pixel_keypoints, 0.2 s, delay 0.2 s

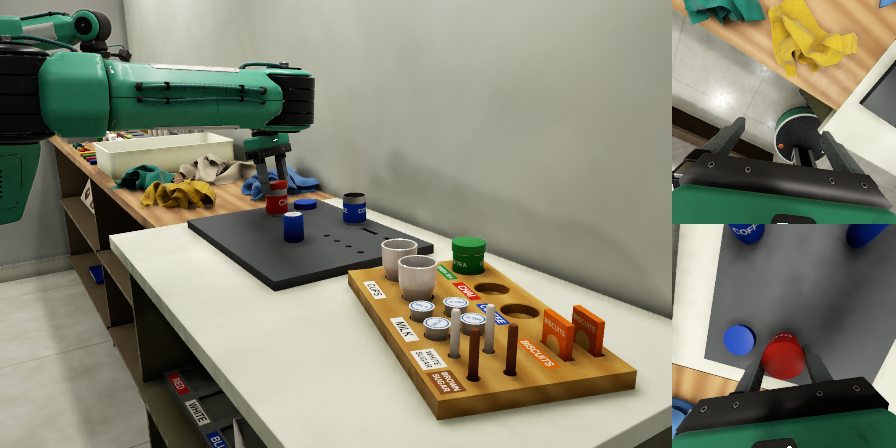R -141 -86 1368, 16 97 20, -54 25 -81, 54. L -562 -258 1428, 2 96 28, 79 15 -60, 110. Base. Camera 378, -2 -96 -28

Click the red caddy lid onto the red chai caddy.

R436370494448444498432452504 L261263500 B500500500
